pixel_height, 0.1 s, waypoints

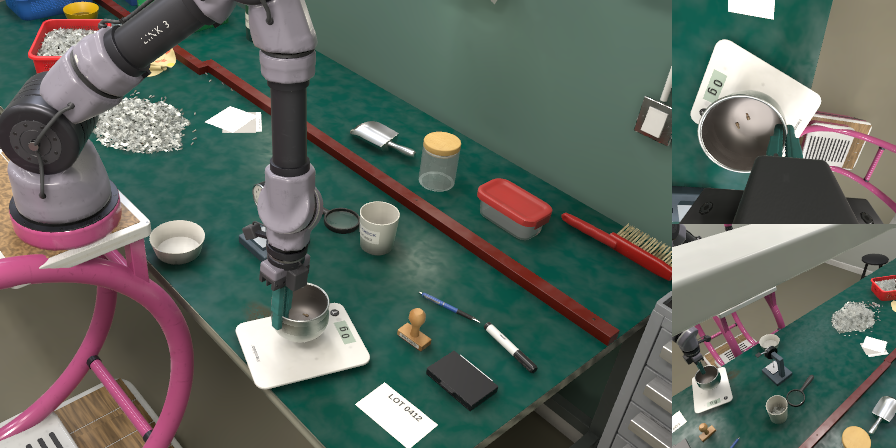R -52 972 993, -6 100 -6, -71 -8 -70, 4. Camera 1071, 3 60 80, 100 -5 0

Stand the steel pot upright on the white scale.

R277329085501500500496
